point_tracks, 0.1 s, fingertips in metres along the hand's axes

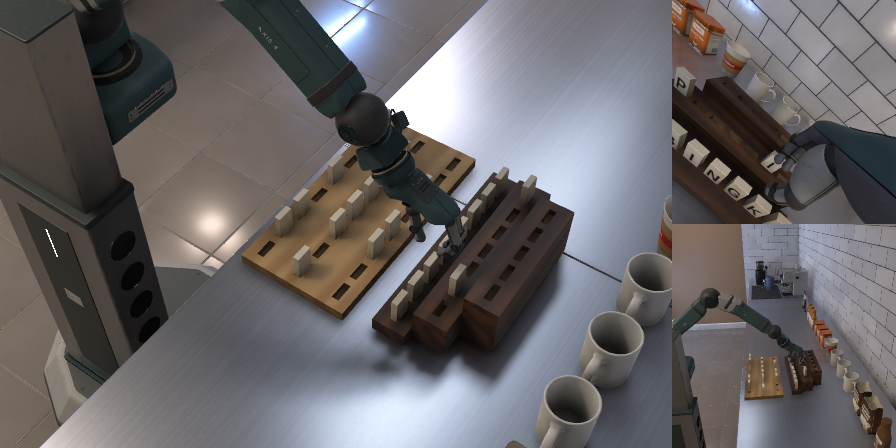R 148 26 1413, 5 65 75, 81 42 -42, 26, tips 15 26 124, 24 67 125, 6 68 125. Base. Camera 2099, -2 -65 -76
0: (434.1, 186.2, 1.323)
1: (418.9, 233.5, 1.423)
2: (444.8, 246.4, 1.404)
3 thumb: (0.015, 0.026, 0.124)
4 index: (0.024, 0.067, 0.125)
5 middle: (0.006, 0.068, 0.125)
base: (0.000, 0.000, 0.000)

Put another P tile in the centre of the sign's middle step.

0: (407.0, 177.2, 1.357)
1: (393.0, 223.0, 1.458)
2: (418.1, 235.9, 1.440)
5 middle: (0.006, 0.068, 0.126)
